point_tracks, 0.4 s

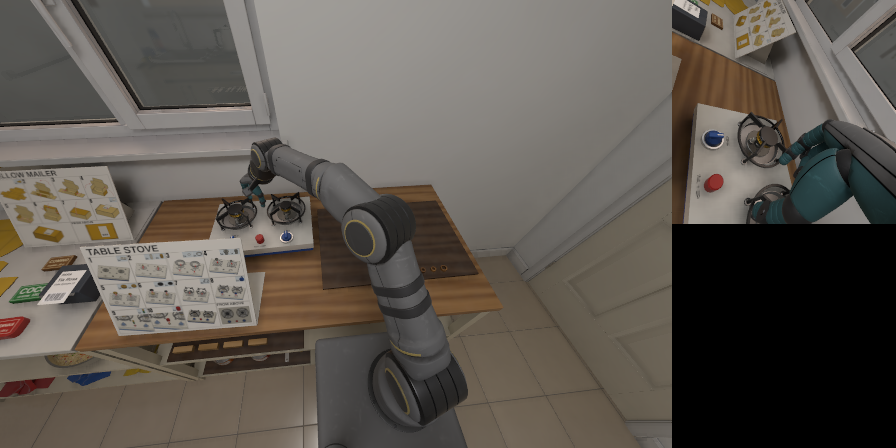R -241 -73 678, 0 66 75, -79 -46 40, 29, tips 13 11 104, 13 68 106, 5 36 62. Base. Head -6 49. Camera 754, 0 -66 -75
0: (243.1, 165.1, 0.587)
1: (260.5, 202.4, 0.668)
2: (250.1, 195.7, 0.687)
3: (0.013, 0.011, 0.104)
4: (0.013, 0.068, 0.106)
5: (0.005, 0.036, 0.062)
base: (0.000, 0.000, 0.000)
head: (-0.099, 0.851)

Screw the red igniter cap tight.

done
